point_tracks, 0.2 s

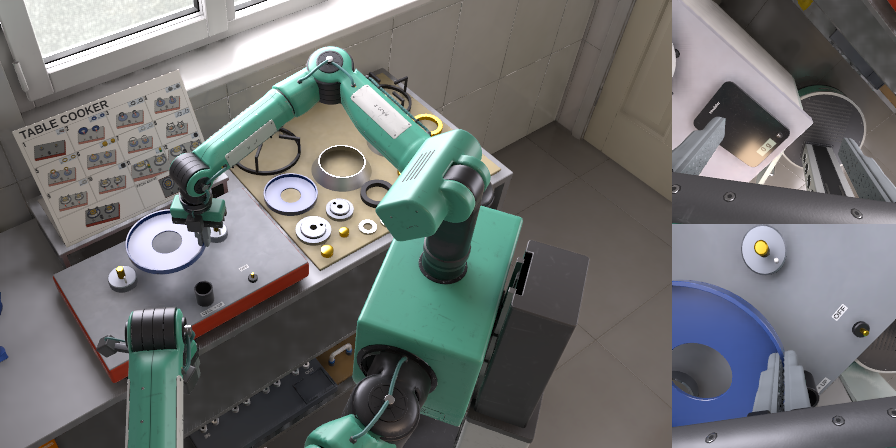R -299 36 1635, -1 66 75, 99 10 -7, 3. L -267 296 1203, -3 66 75, 36 -69 63, 110. Base. Camera 1428, 3 -66 -75
0: (196.3, 203.0, 1.545)
1: (198.3, 238.5, 1.635)
2: (208.1, 239.5, 1.634)
10: (164.6, 362.7, 1.114)
11: (193.9, 368.1, 1.244)
12: (155.1, 433.9, 1.163)
base: (0.000, 0.000, 0.000)

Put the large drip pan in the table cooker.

0: (172.9, 210.7, 1.526)
1: (176.3, 246.2, 1.617)
2: (185.0, 247.2, 1.616)
10: (164.6, 362.8, 1.114)
11: (193.9, 368.1, 1.244)
12: (155.1, 433.9, 1.163)
